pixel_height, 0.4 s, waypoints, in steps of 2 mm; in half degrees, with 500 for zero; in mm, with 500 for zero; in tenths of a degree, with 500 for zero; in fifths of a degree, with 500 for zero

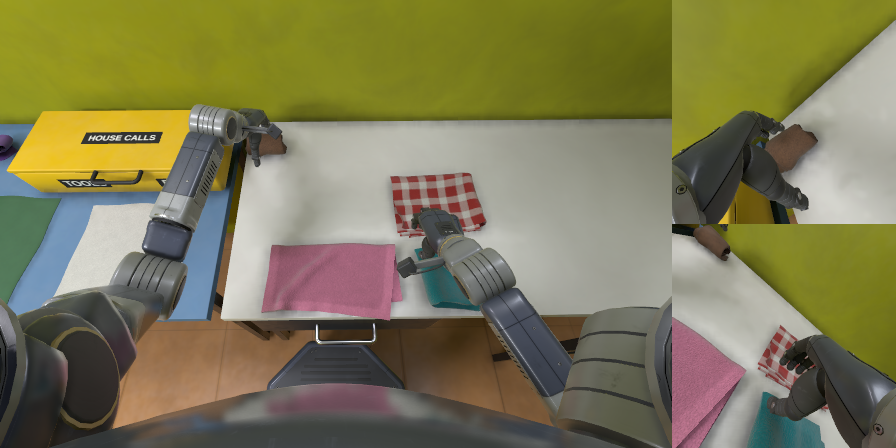R 189 621 290, -2 98 18, -9 -18 98, 50, tips 15 14 125, 21 79 125, 4 79 125, -13 80 121, -28 82 110. L -193 607 560, 2 99 12, -13 12 -98, 96, tips 15 12 123, 21 -102 125, 4 -106 125, -13 -107 122, -28 -104 102. Base. Head 0 62. Camera 1475, 0 88 47, 100 0 0

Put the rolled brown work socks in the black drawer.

R419238427500500500501t500500500i500500500m500500500r500500500l500500500 L265130426500498500500t500500500i500496498m500500500r500500500l500500501 B500500500 E500500
